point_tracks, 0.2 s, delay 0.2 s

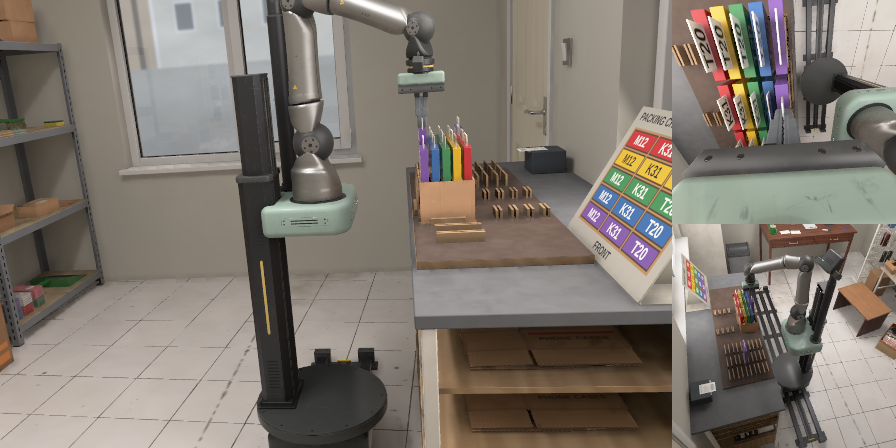R 214 -253 1481, 7 96 26, -99 4 12, 1. Base. Camera 1251, -7 -96 -25
0: (419.5, 71.5, 1.450)
1: (425.3, 121.0, 1.480)
2: (416.8, 121.5, 1.482)
base: (0.000, 0.000, 0.000)

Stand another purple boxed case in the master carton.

0: (419.5, 85.6, 1.459)
1: (425.2, 134.4, 1.488)
2: (417.2, 134.9, 1.491)
